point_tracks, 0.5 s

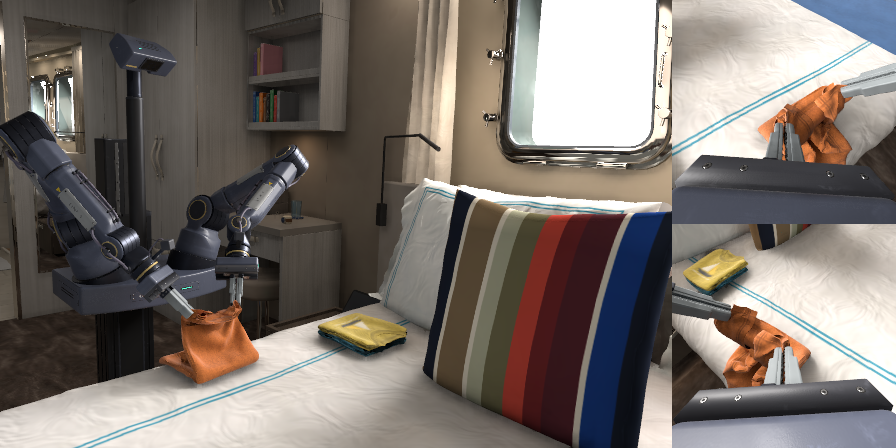R -352 208 1190, 69 72 8, -4 15 -99, 3. L -259 198 1288, 7 81 -58, -99 -1 -13, 3. Base. Camera 548, 3 -99 -15
0: (150.5, 274.5, 1.180)
1: (188.3, 309.0, 1.201)
2: (185.1, 312.1, 1.179)
10: (236.5, 260.1, 1.358)
11: (229.8, 299.9, 1.287)
12: (239.1, 299.8, 1.290)
base: (0.000, 0.000, 0.000)

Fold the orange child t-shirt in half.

0: (137.3, 287.3, 1.232)
1: (174.2, 319.8, 1.251)
2: (171.2, 322.6, 1.231)
10: (222.4, 272.1, 1.410)
11: (215.7, 310.5, 1.337)
12: (223.4, 310.4, 1.339)
